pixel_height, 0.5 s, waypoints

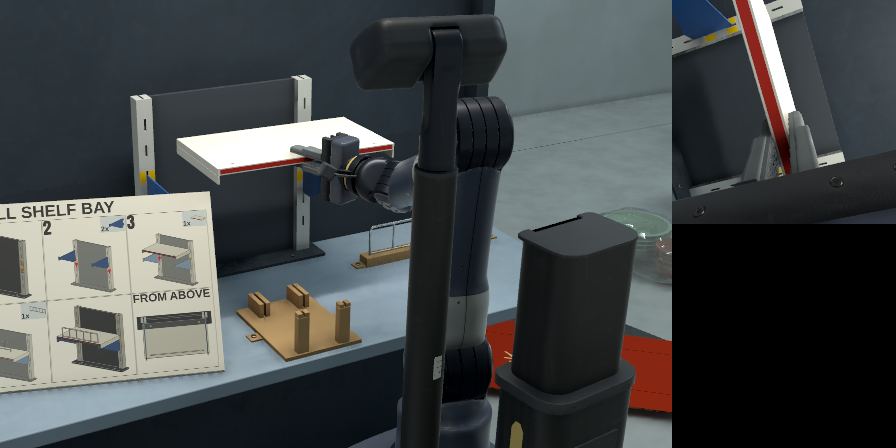R -52 623 1810, -75 0 66, 0 -100 1, 12. Camera 923, 1 38 92, 100 -2 0

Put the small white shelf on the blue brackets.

R266152300502499500488
